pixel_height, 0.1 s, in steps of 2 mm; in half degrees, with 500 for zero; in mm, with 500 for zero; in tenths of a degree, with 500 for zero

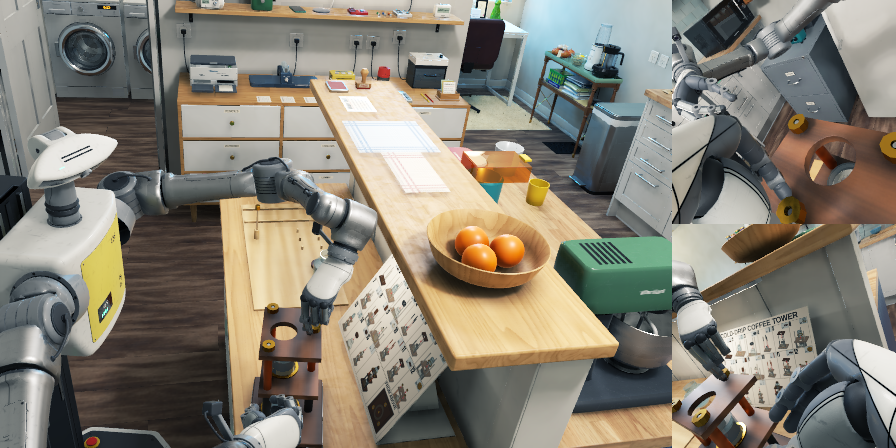R -57 798 720, -27 50 82, 95 0 31, 19, tips 16 33 134, 25 69 135, 6 68 135, -11 69 131. L 23 810 964, 0 100 0, 49 0 87, 12, tips 15 -31 134, 17 -70 135, 8 -49 68, -11 -47 60. Base. Camera 1888, 4 50 86, 100 -8 0

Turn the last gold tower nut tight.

R264406545500500500501t500500500i500500500m500500500r500500500 L314322540500462500501t500501500i500500500m500500500r500500500 B500500500
